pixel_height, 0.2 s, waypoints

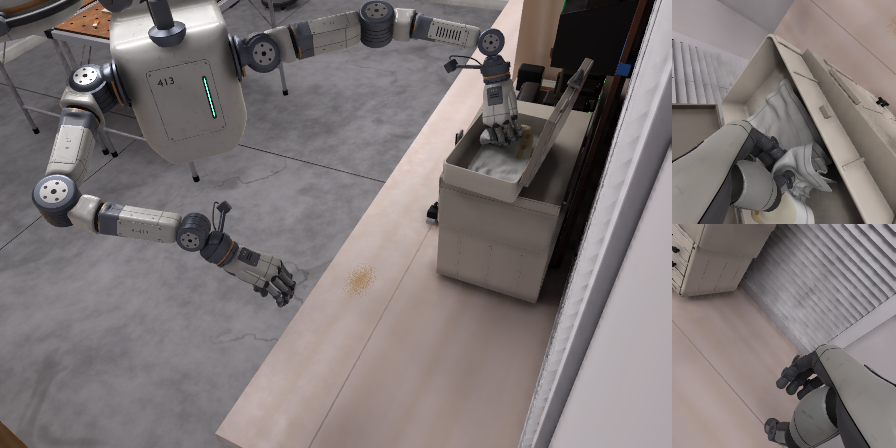R -210 909 754, 13 99 -4, 97 -14 -18, 36, tips 15 21 125, 21 72 125, 4 72 125, -13 73 122, -28 75 109. L 332 796 1100, 42 90 13, 29 -27 92, 0, tips 18 -48 121, 22 -62 126, 5 -57 124, -13 -54 122, -27 -56 109. Camera 1207, -6 69 72, 100 9 0

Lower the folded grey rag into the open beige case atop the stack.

R274290298500500500499t500500500i500501500m500500500r500500500l500500500 L501140397485499499500t502478488i498521492m500507497r500500500l500500500
